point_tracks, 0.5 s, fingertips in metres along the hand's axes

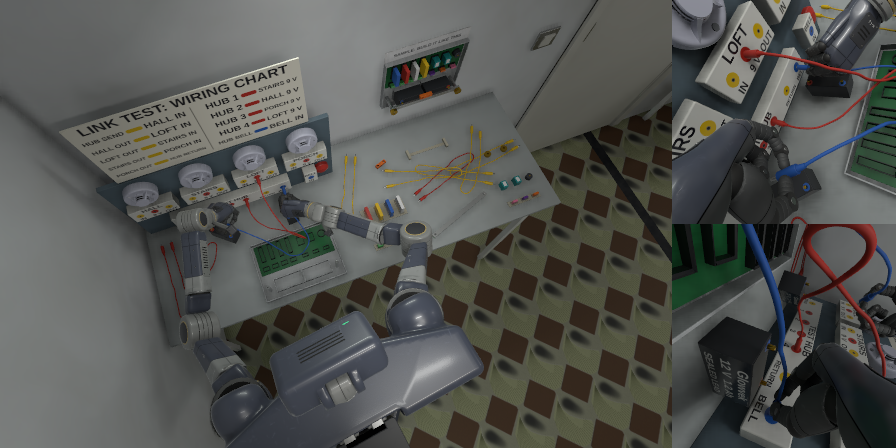R -182 -99 1529, -36 -64 68, -91 39 -11, 0, tips 16 37 124, 16 54 126, 7 45 63, -10 42 57, -22 41 52. L -359 8 1411, -2 51 86, -31 82 -49, 0, tips 18 -36 106, 23 -55 108, 6 -45 63, -10 -43 55, -22 -42 50. Base. Camera 1474, -3 -36 -93
0: (294.5, 216.4, 1.447)
1: (287.4, 194.7, 1.530)
2: (282.4, 196.8, 1.528)
3 thumb: (0.016, 0.037, 0.124)
4 index: (0.016, 0.054, 0.126)
5 middle: (0.007, 0.045, 0.063)
6 ring: (-0.010, 0.042, 0.057)
7 little: (-0.022, 0.041, 0.052)
10: (220.6, 206.2, 1.308)
11: (226.8, 228.0, 1.406)
12: (229.4, 223.1, 1.416)
13 thumb: (0.018, -0.036, 0.106)
14 index: (0.023, -0.055, 0.108)
15 middle: (0.006, -0.045, 0.063)
16 ring: (-0.010, -0.043, 0.055)
17 little: (-0.022, -0.042, 0.050)
base: (0.000, 0.000, 0.000)

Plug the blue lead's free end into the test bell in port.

0: (293.9, 212.4, 1.452)
1: (287.1, 190.8, 1.535)
2: (281.9, 192.9, 1.533)
3 thumb: (0.016, 0.045, 0.122)
4 index: (0.018, 0.045, 0.123)
6 ring: (-0.010, 0.042, 0.056)
7 little: (-0.021, 0.040, 0.052)
10: (220.6, 206.1, 1.308)
11: (226.8, 227.9, 1.407)
12: (229.4, 223.0, 1.416)
13 thumb: (0.020, -0.047, 0.101)
14 index: (0.021, -0.044, 0.099)
16 ring: (-0.010, -0.043, 0.056)
17 little: (-0.021, -0.041, 0.051)
